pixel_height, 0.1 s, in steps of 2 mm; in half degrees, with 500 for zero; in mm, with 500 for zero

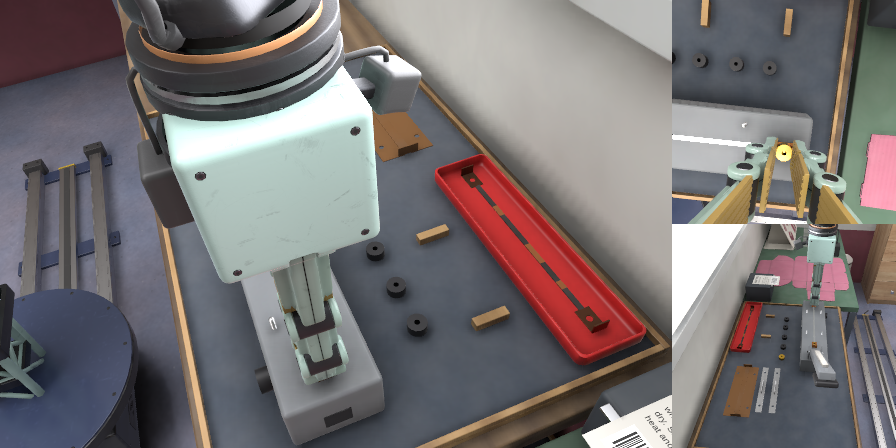R -55 359 219, 0 100 0, 32 0 -95, 17. Camera 1245, -8 72 69, 99 11 0

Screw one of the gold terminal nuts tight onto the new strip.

R314341443499541501483
